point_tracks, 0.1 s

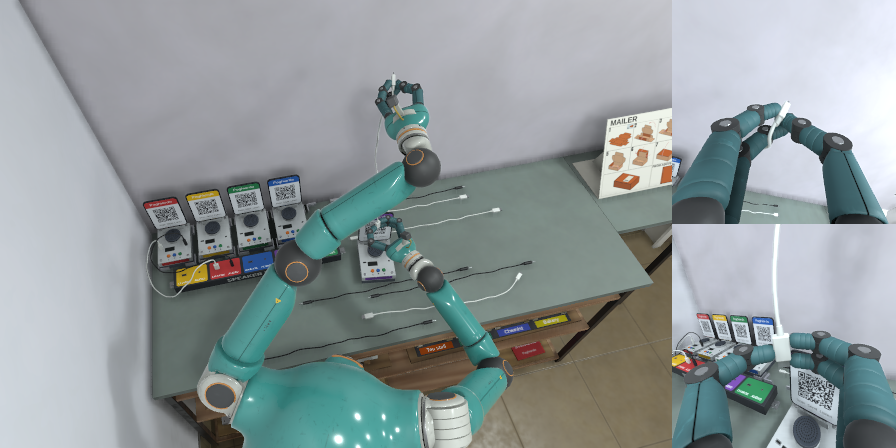R 119 -2 1407, -60 -66 45, 80 -49 35, 12, tips 0 -16 129, 12 12 131, -12 13 130. L 129 -292 1005, -12 -80 58, 88 -36 -32, 0, tips 0 5 144, 12 -11 147, -12 -1 145. Base. Camera 1388, -1 -59 -80
0: (401.8, 249.9, 1.353)
1: (370.9, 224.9, 1.401)
2: (379.1, 219.7, 1.412)
3: (0.000, -0.016, 0.129)
4: (0.012, 0.012, 0.131)
5: (-0.012, 0.013, 0.130)
10: (407.1, 124.5, 0.935)
11: (399.7, 83.9, 1.002)
12: (391.1, 88.2, 1.008)
13: (0.000, 0.005, 0.144)
14: (0.012, -0.011, 0.147)
15: (-0.012, -0.001, 0.145)
base: (0.000, 0.000, 0.000)

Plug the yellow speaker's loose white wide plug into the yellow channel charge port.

0: (402.2, 250.0, 1.353)
1: (372.8, 224.0, 1.403)
2: (377.9, 220.7, 1.410)
3: (0.000, -0.012, 0.127)
4: (0.012, 0.008, 0.128)
5: (-0.012, 0.009, 0.128)
10: (407.8, 124.5, 0.935)
11: (400.5, 83.9, 1.002)
12: (391.7, 88.3, 1.008)
13: (0.000, -0.007, 0.138)
14: (0.012, 0.002, 0.142)
15: (-0.012, 0.004, 0.142)
base: (-0.002, 0.015, 0.000)
